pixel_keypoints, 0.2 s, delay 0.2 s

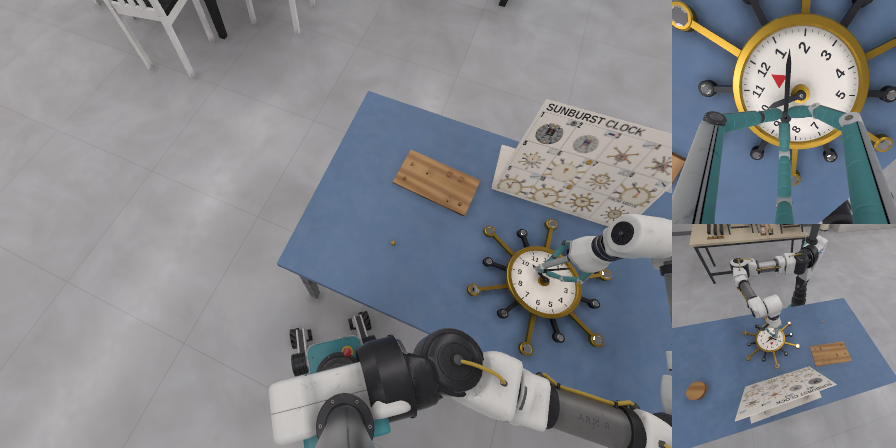R 587 127 862, 0 36 93, -37 87 -33, 9, tips 0 -9 198, 11 6 199, -9 6 199. Base. Camera 1756, -1 -36 -93

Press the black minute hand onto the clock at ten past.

R746567500715577498713586502t500509497i484492493m513493495 B500500500
